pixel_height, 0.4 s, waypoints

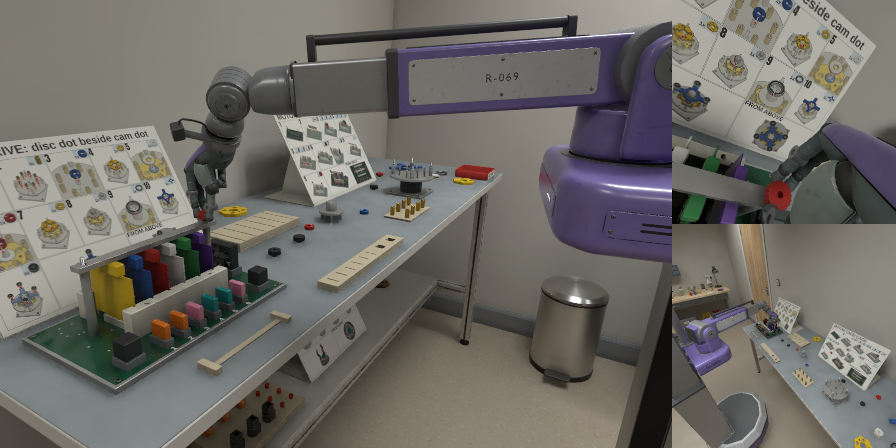R -232 252 813, 5 100 -8, -63 10 77, 20, tips 16 28 122, 24 63 123, 6 64 123, -8 28 65, -17 31 57. Base. Camera 394, 1 32 95, 100 -2 0

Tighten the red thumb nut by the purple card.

R205210142500605499485t498517494i498491498m500490496r500501498l500500500 B500500500
